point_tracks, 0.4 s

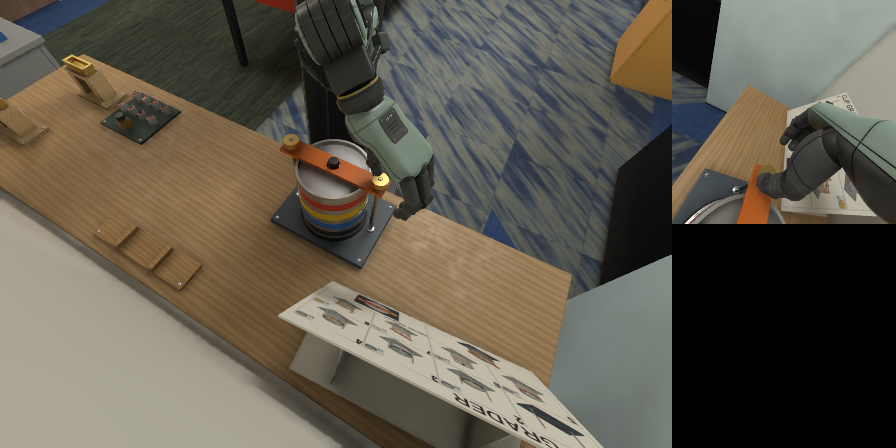R 97 -66 539, -1 49 87, 75 58 -31, 61, tips 34 15 148, 27 95 150, 5 96 150, -16 97 146. Base. Camera 656, 0 -50 -87
0: (405.1, 134.5, 0.435)
1: (372.3, 172.8, 0.552)
2: (410.0, 198.1, 0.527)
3: (0.034, 0.015, 0.148)
4: (0.027, 0.095, 0.150)
5: (0.005, 0.096, 0.150)
6: (-0.016, 0.097, 0.146)
base: (0.000, 0.000, 0.000)

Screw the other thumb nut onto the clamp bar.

0: (396.5, 126.9, 0.454)
1: (370.9, 169.4, 0.568)
2: (399.3, 187.4, 0.547)
3: (0.010, 0.033, 0.146)
base: (0.000, 0.000, -0.001)
